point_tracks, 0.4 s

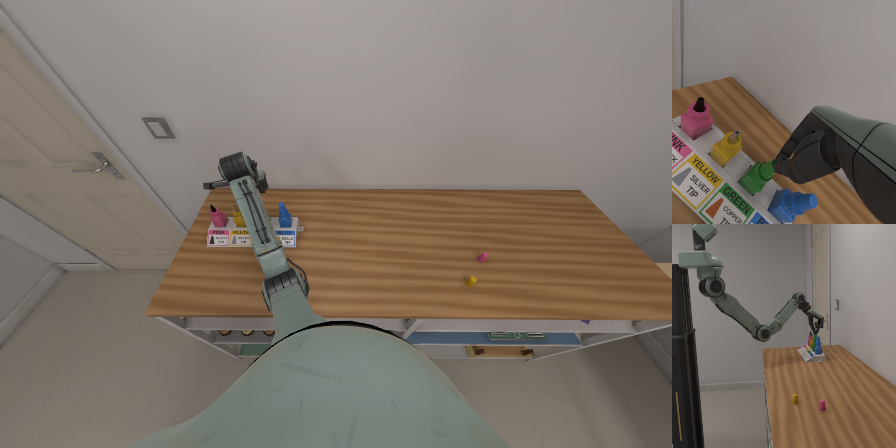R -295 -90 834, 0 64 77, -16 -76 63, 0, tips 20 50 149, 22 64 150, 8 52 87, -13 48 77. Base. Head 5 50. Camera 758, 0 -64 -77
0: (245.7, 172.8, 0.741)
1: (255.5, 200.7, 0.827)
2: (255.8, 197.0, 0.840)
3: (0.020, 0.050, 0.149)
4: (0.022, 0.064, 0.150)
5: (0.008, 0.052, 0.087)
6: (-0.013, 0.048, 0.077)
base: (0.000, 0.000, 0.000)
head: (0.080, 0.879)

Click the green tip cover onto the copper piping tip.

0: (247.2, 176.7, 0.754)
1: (256.7, 203.9, 0.840)
2: (257.0, 200.1, 0.853)
3: (0.020, 0.058, 0.147)
4: (0.023, 0.057, 0.148)
5: (0.008, 0.052, 0.080)
6: (-0.013, 0.049, 0.073)
head: (0.082, 0.880)
